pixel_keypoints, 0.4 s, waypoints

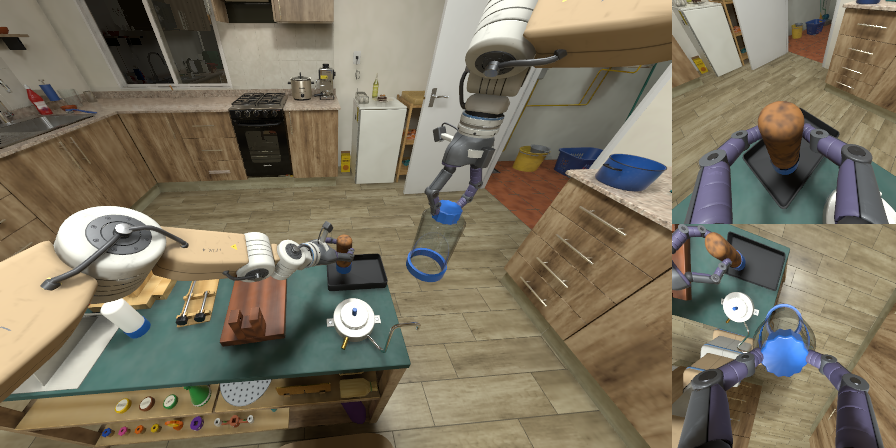R 232 -37 464, 0 77 63, 94 -22 26, 44, tips 0 -30 145, 0 30 146. L 23 69 677, 56 -4 83, 76 42 -50, 39, tips 0 26 145, 0 -30 146. Base. Camera 651, 0 -77 -64

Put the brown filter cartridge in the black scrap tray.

R633386497600475502620468494t500539482i500446468 L482543512512540516501530505t500463480i500555467 B500500500
